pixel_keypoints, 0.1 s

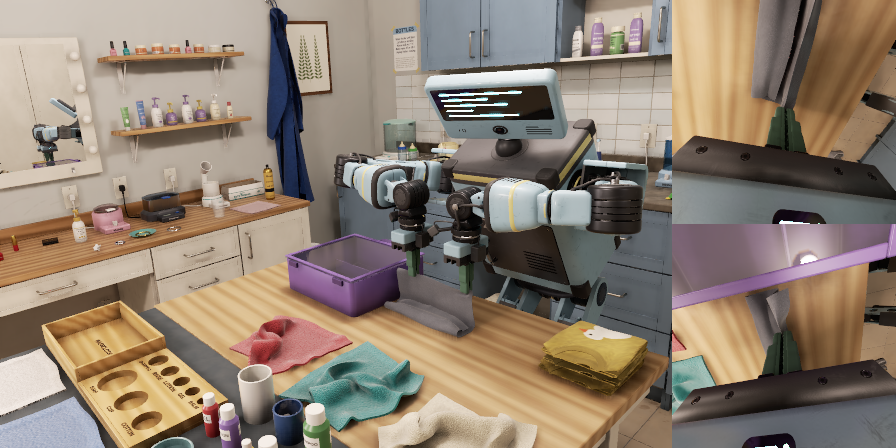R 206 125 1394, 7 96 28, 77 -23 60, 2. L 314 152 1270, 7 96 27, 77 -22 60, 2. Base. Camera 619, -7 -96 -27

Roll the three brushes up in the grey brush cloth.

R574502497573567499577566496 L627520497629589495625592499 B500500500
